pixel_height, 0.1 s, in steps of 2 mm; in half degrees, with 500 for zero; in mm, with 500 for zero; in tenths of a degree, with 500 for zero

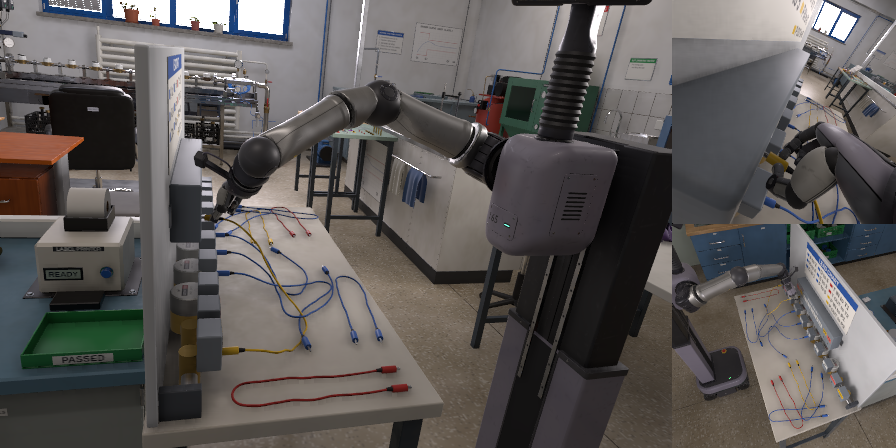R -212 317 878, -43 90 -5, -11 0 99, 2, tips 15 28 91, 15 47 92, 5 38 53, -8 36 46. Base. Camera 1352, 3 32 95, 99 -10 0

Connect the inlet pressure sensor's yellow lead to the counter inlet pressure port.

R210219518500500500498t505523485i505480484m500500500r500500500 B500500500
